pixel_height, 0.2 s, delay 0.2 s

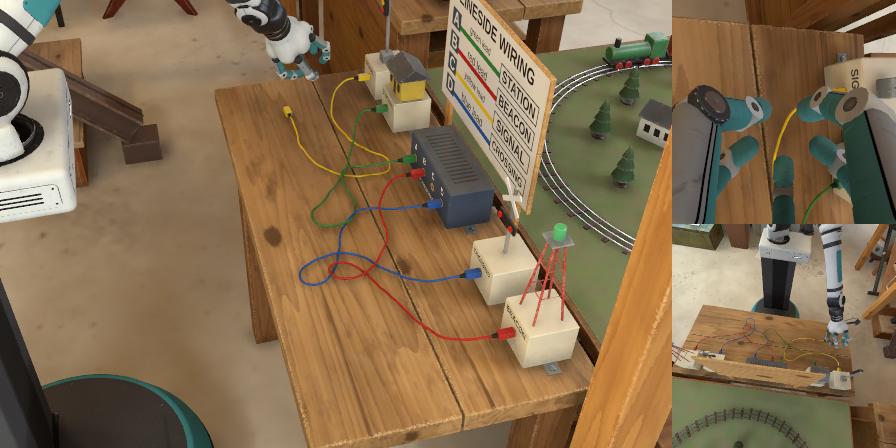R -63 884 1590, 39 78 49, 77 1 -64, 44, tips 0 -30 146, 28 -9 146, 18 24 146, -18 24 147, -28 -9 146. Base. Camera 997, 0 65 76, 100 0 0

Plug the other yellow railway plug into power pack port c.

R290072101498448512501t500500500i500500500m500500500r500500500l500500500 B500500500
